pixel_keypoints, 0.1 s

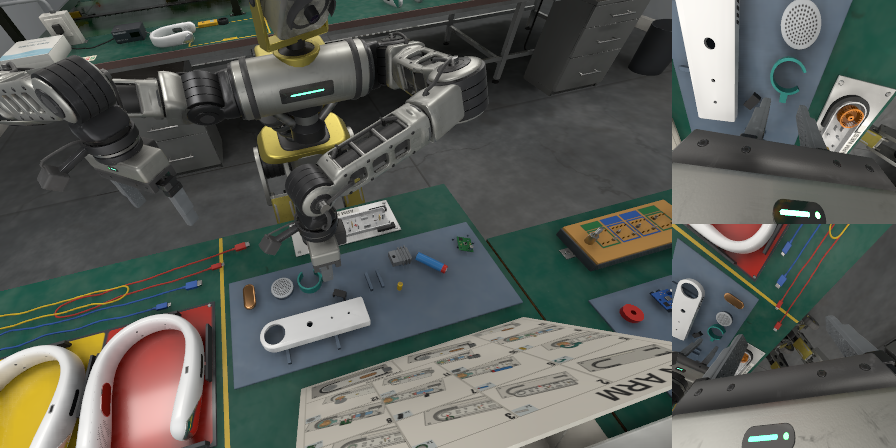R -297 -28 530, 6 63 77, -92 -26 29, 110. L -22 82 612, 7 63 77, -26 -74 62, 37. Base. Camera 1325, -6 -63 -77

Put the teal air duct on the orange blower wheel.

R285390501 L482508507485548503491580508 B500500500
